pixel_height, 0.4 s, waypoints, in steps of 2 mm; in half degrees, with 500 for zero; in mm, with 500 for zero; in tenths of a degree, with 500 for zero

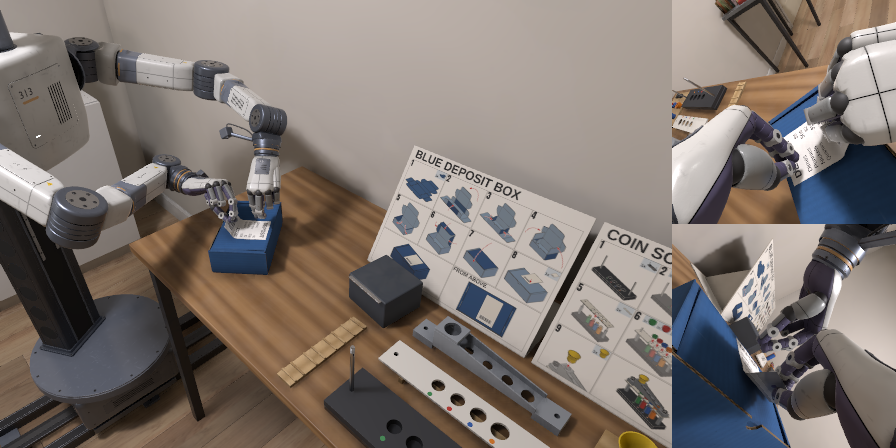R -260 674 968, 46 64 -61, 77 -63 -8, 0, tips 13 39 124, 23 49 125, 6 51 126, -10 43 56, -22 42 51. L -188 666 981, 0 100 0, 7 0 100, 0, tips 15 -42 124, 24 -51 126, 7 -52 125, -10 -41 61, -21 -40 55. Base. Camera 1553, 0 58 81, 100 0 0

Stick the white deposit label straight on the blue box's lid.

R230217439t502510497i499496498m500496498r500500500l501499501 L259227428500500500501t500497498i499503499m500502499r500500500l500500500 B500500500
